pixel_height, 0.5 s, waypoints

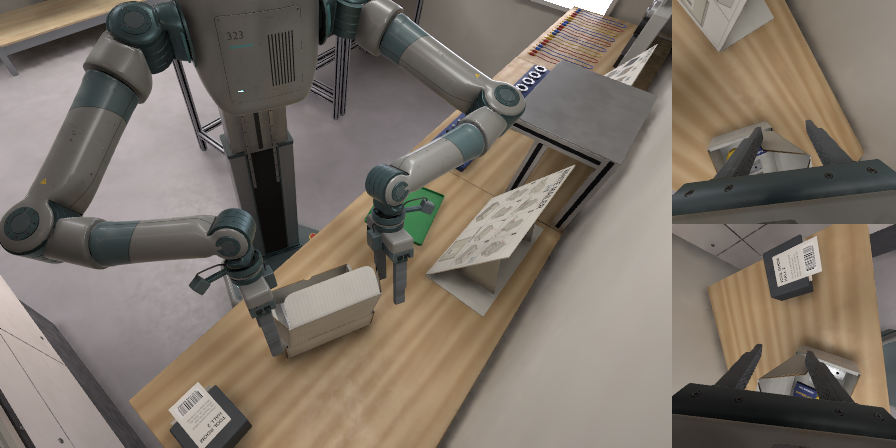R -108 761 290, 19 93 -33, -44 38 81, 80. L 157 762 410, 13 92 -36, 32 -38 -87, 80. Base. Camera 954, 3 79 61, 100 -4 0

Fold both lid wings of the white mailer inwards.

R280315202498468496481 L371280201496533501481 B500500500
